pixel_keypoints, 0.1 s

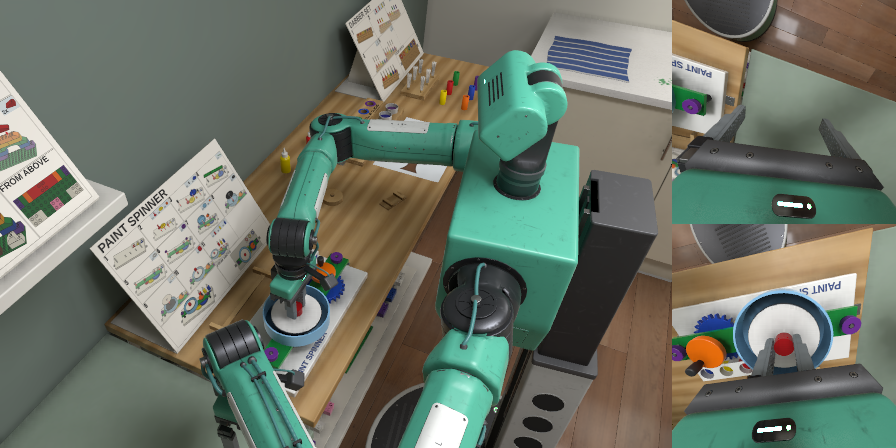R -85 177 1198, 0 73 69, -44 61 -65, 27. L -152 339 979, 1 73 68, -31 65 -70, 110. Base. Camera 1050, 0 -73 -68

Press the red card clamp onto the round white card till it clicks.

R456566500462617493457628507 L404733500396840500427741500 B500500500
